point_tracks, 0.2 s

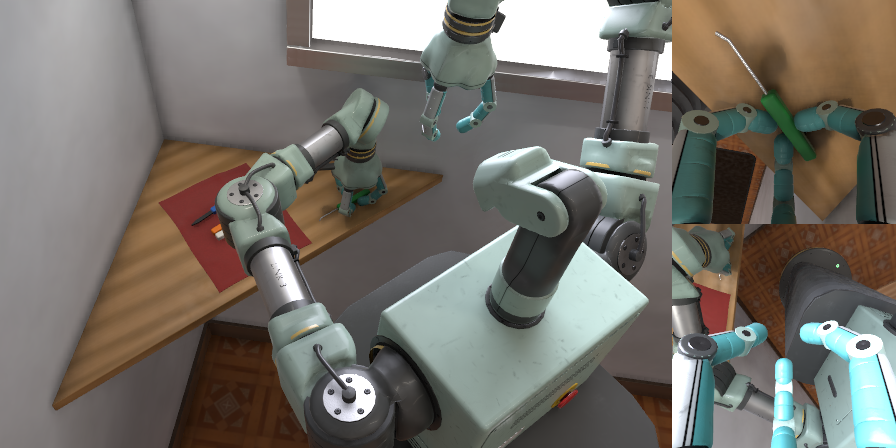R 151 -143 897, -4 61 79, 39 74 -55, 35, tips 0 -26 146, 22 13 147, -22 13 147. L 35 -40 1295, -4 61 79, -60 -65 47, 16, tips 0 19 133, 12 -8 134, -13 -8 134. Base. Camera 1858, 4 -61 -79
0: (460.5, 48.8, 0.802)
1: (433.9, 107.3, 0.912)
2: (453.2, 133.1, 0.882)
3: (0.000, -0.026, 0.146)
4: (0.022, 0.013, 0.147)
5: (-0.022, 0.013, 0.147)
10: (356.8, 162.0, 1.200)
11: (347.2, 197.4, 1.303)
12: (358.2, 208.8, 1.286)
13: (0.000, 0.019, 0.133)
14: (0.012, -0.008, 0.134)
15: (-0.013, -0.008, 0.134)
base: (0.000, 0.000, 0.000)

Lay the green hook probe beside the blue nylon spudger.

0: (460.3, 48.6, 0.803)
1: (433.8, 107.2, 0.913)
2: (453.2, 133.2, 0.882)
3: (0.000, -0.027, 0.147)
10: (356.6, 162.0, 1.200)
11: (347.3, 197.8, 1.303)
12: (357.7, 208.5, 1.287)
13: (0.000, 0.020, 0.133)
14: (0.007, -0.004, 0.133)
15: (-0.013, -0.008, 0.132)
